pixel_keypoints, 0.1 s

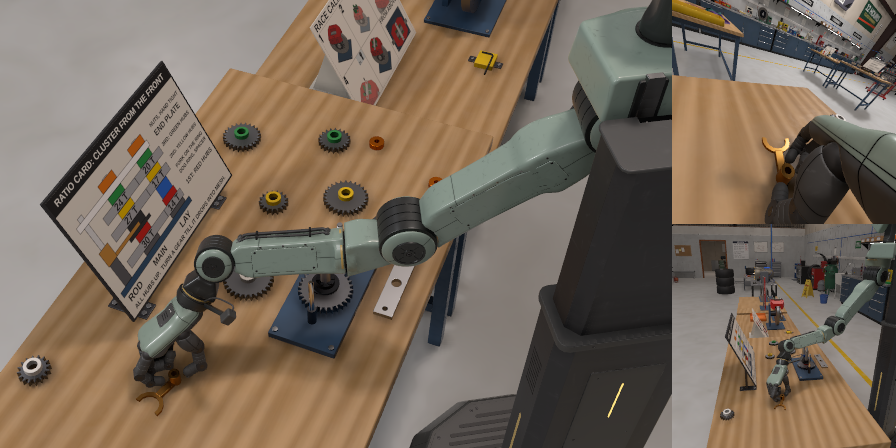R -302 292 1695, 9 82 57, -93 27 -24, 20, tips 23 29 129, 23 83 131, 8 53 90, -13 48 79. Base. Camera 1464, 0 -67 -75

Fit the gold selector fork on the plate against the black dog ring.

R327659500347726500331734500t500505500i501495500m500500500r500500500 B500500500
